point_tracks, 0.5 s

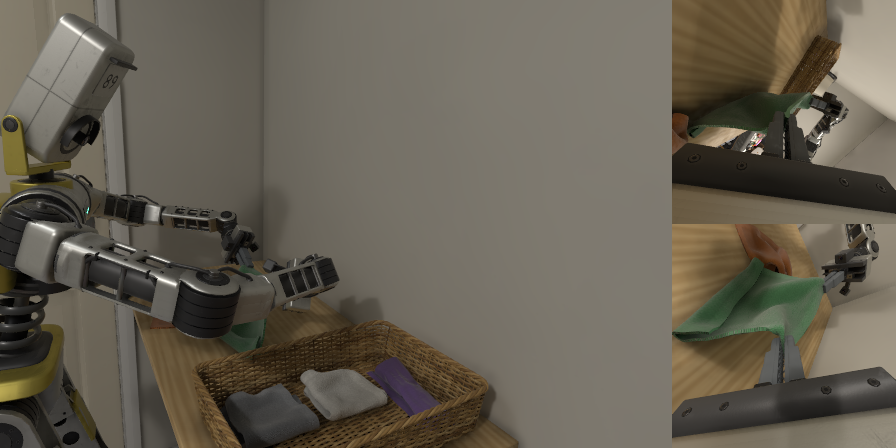R -130 165 1066, -48 31 82, 6 -92 38, 4. L -247 119 1255, 45 59 -67, 52 -79 -34, 4. Base. Camera 532, 4 -98 -21
0: (301.7, 282.5, 0.968)
1: (279.9, 297.5, 1.062)
2: (280.9, 287.5, 1.071)
10: (234.4, 239.1, 1.336)
11: (249.0, 262.1, 1.251)
12: (245.1, 268.5, 1.259)
base: (0.000, 0.000, 0.000)

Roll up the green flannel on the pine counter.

0: (291.8, 278.4, 0.943)
1: (269.3, 279.3, 1.045)
2: (272.4, 271.3, 1.050)
10: (228.9, 231.1, 1.337)
11: (243.1, 246.0, 1.241)
12: (239.0, 252.6, 1.244)
